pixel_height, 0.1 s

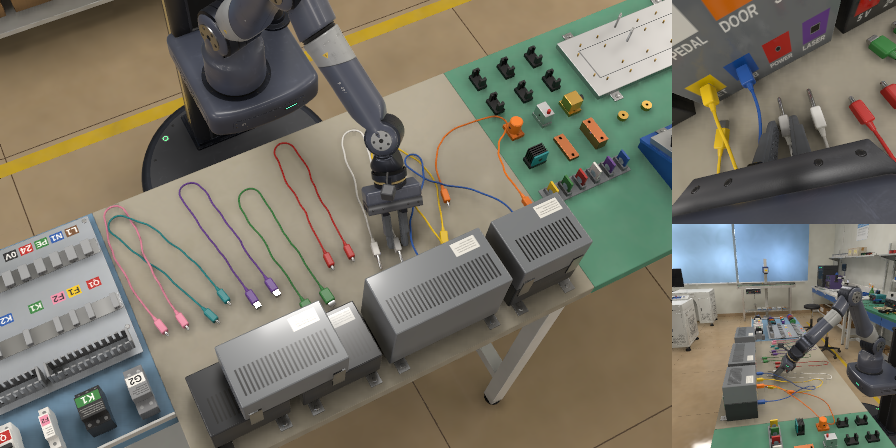R 156 1485 772, 16 77 -62, -97 0 -24, 18. Base. Camera 1503, 2 88 48, 100 -2 0

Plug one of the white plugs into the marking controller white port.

R396239018500500500482 B500500500
